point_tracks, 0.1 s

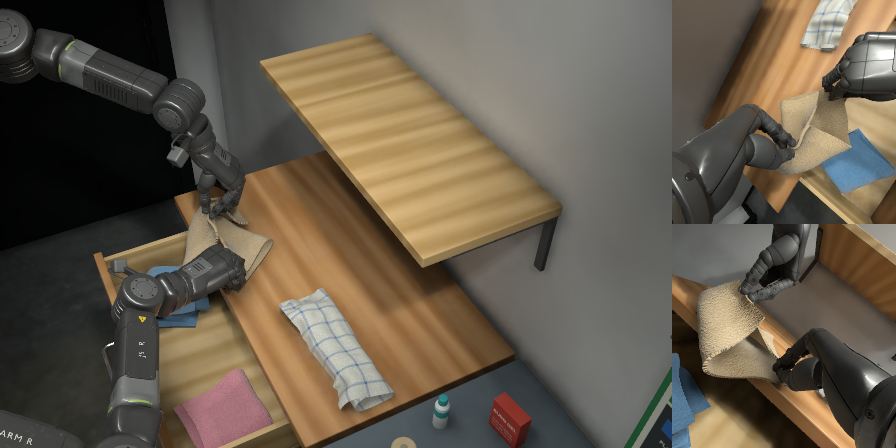R -184 98 1333, 38 35 86, 57 -82 7, 0, tips 15 45 123, 24 48 125, 7 48 125, -10 43 56, -22 42 51. L -228 -27 1380, -33 69 64, -94 -25 -22, 0, tips 15 -35 126, 25 -48 125, 7 -53 127, -10 -43 56, -22 -42 51. Base. Camera 1771, -1 -73 -68
0: (196.5, 256.9, 1.230)
1: (229.2, 281.9, 1.333)
2: (235.7, 272.8, 1.334)
3: (0.015, 0.045, 0.123)
4: (0.024, 0.048, 0.125)
5: (0.007, 0.048, 0.125)
6: (-0.010, 0.043, 0.056)
7: (-0.022, 0.042, 0.051)
10: (227.7, 160.0, 1.303)
11: (207.2, 207.0, 1.377)
12: (217.7, 209.7, 1.382)
13: (0.015, -0.035, 0.126)
14: (0.025, -0.048, 0.125)
15: (0.007, -0.053, 0.127)
16: (-0.010, -0.043, 0.056)
17: (-0.022, -0.042, 0.051)
base: (0.000, 0.000, 0.000)

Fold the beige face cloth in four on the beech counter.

0: (197.1, 257.8, 1.232)
1: (229.5, 283.1, 1.334)
2: (236.2, 273.7, 1.336)
3: (0.017, 0.061, 0.115)
4: (0.020, 0.037, 0.119)
5: (0.005, 0.039, 0.119)
7: (-0.022, 0.042, 0.052)
10: (215.5, 152.0, 1.299)
11: (202.8, 201.6, 1.377)
12: (213.5, 203.4, 1.380)
13: (0.017, -0.055, 0.119)
14: (0.021, -0.041, 0.122)
15: (0.006, -0.044, 0.122)
17: (-0.021, -0.042, 0.051)
